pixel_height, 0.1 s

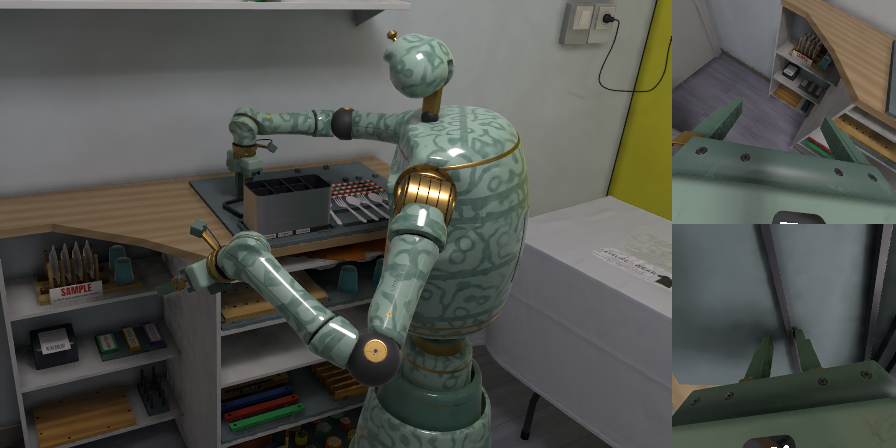R -213 754 1795, -1 100 0, 68 0 -73, 32. L -254 689 1184, -64 57 52, 62 -1 78, 110. Base. Camera 782, 3 42 91, 100 -7 0

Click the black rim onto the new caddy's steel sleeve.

R243193029500501500468 L185278092 B500500500
